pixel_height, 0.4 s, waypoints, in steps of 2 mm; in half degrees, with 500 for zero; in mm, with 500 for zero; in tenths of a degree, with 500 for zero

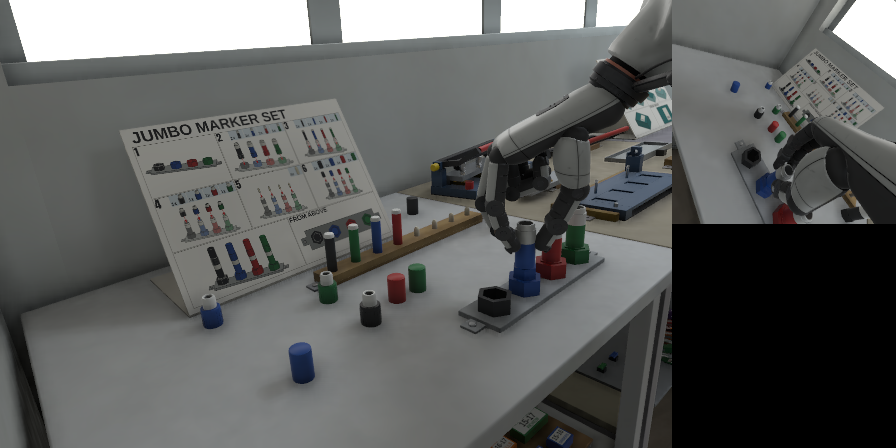R 231 231 561, -3 100 2, -92 -3 40, 14, tips 21 50 175, 34 85 178, 9 85 177, -14 61 79, -31 59 72. Base. Camera 1167, -3 32 95, 100 10 0

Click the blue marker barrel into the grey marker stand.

R528238467500500500486t503532487i497483494m499485493r500500500l501500500 B500500500
